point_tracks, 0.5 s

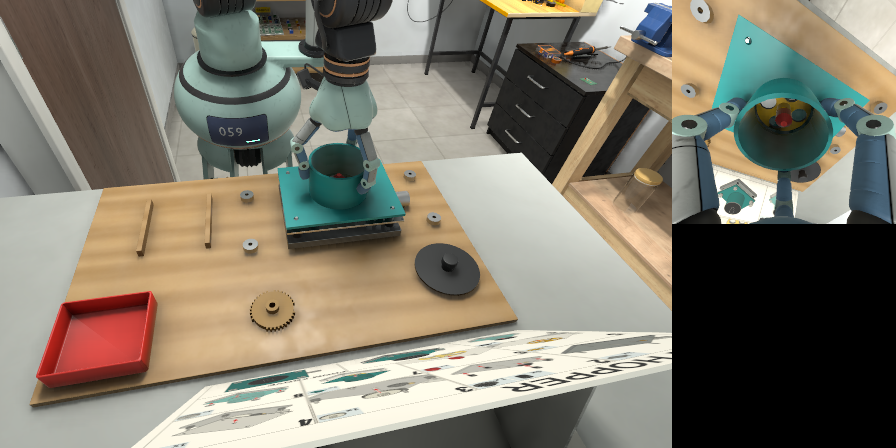R 6 -89 602, -5 71 70, 98 -10 16, 91, tips 0 -55 147, 46 26 146, -45 26 146. Base. Camera 470, 5 -70 -71
0: (343.3, 96.9, 0.517)
1: (304.3, 170.3, 0.593)
2: (372.1, 165.1, 0.611)
3: (0.000, -0.055, 0.147)
4: (0.046, 0.026, 0.146)
5: (-0.045, 0.026, 0.146)
base: (0.000, 0.000, 0.000)

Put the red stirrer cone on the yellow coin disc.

0: (342.9, 103.4, 0.524)
1: (309.0, 174.6, 0.601)
2: (367.1, 170.4, 0.616)
3: (0.000, -0.037, 0.145)
4: (0.022, 0.012, 0.142)
5: (-0.021, 0.013, 0.143)
